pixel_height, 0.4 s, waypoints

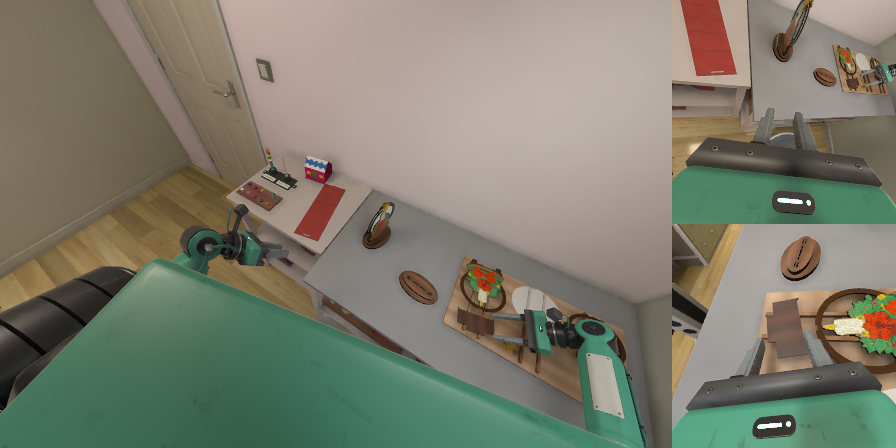R 517 772 168, -72 64 28, 37 0 93, 58. L -160 565 328, 66 68 30, 63 -31 -71, 28. Base. Camera 829, 0 80 60, 100 0 0

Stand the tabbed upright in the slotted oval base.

R490325026501500499500 L280250265 B500500500
